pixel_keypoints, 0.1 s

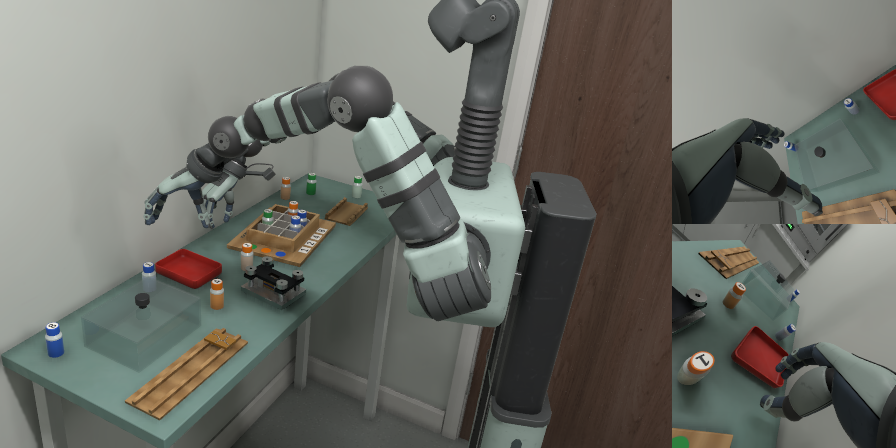R -283 -8 1574, -9 89 44, -69 26 -67, 34, tips 13 16 104, 20 63 105, 6 62 105, -8 34 55. L -287 -8 1203, -8 89 45, 99 13 -10, 81, tips 13 10 103, 18 -89 104, 3 -89 105, -11 -90 102. Base. Camera 825, 8 -89 -45

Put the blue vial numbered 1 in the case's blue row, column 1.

R366433477378499477354507478t500500500i500500500m500500500r500500500 L342401500 B500500500
